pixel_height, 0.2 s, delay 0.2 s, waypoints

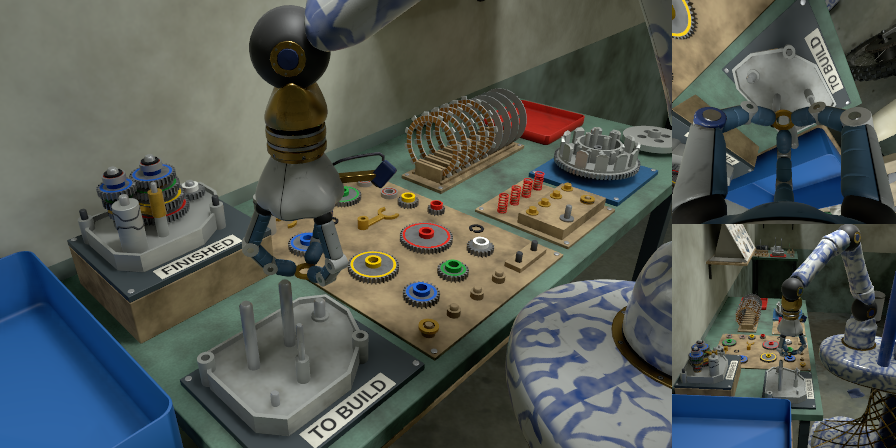R -46 388 544, 0 100 1, -36 1 -93, 20, tips 0 -19 132, 15 9 132, -15 9 132. Base. Camera 528, -1 51 86, 100 3 0

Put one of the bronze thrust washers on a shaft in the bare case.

R247290136500500501485t500502498i496497498m502498498 B500500500
